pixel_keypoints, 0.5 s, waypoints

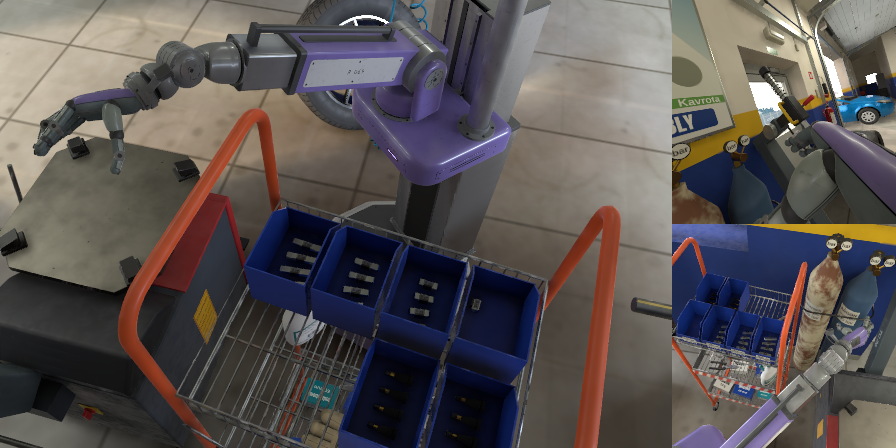R -404 -106 881, -20 97 -16, -94 -24 -25, 93, tips 15 -10 122, 21 103 119, 4 105 123, -13 105 119, -28 101 98. Camera 2047, 0 -56 -83

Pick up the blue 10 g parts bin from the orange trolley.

R269276454289400463219381460t500511500i500491503m500489500r500489500l500493504
